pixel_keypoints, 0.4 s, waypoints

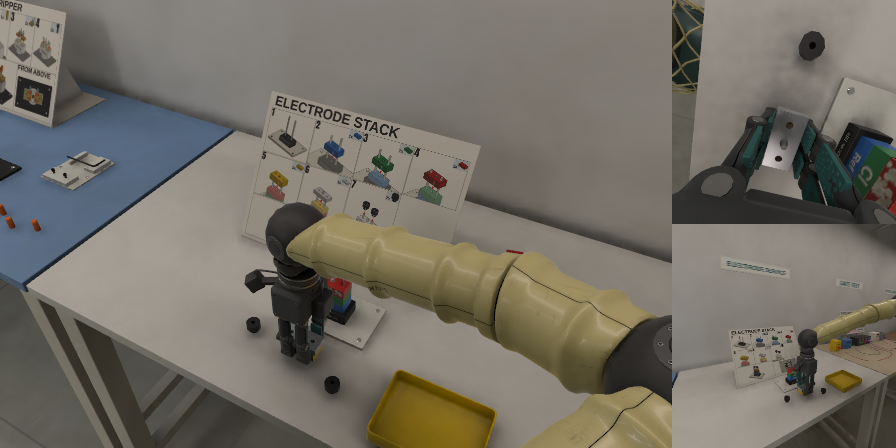R -55 191 883, -1 77 64, 48 -56 68, 31. Base. Camera 744, 1 -77 -64

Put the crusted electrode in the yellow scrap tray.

R463607511463687522469674498 B500500500
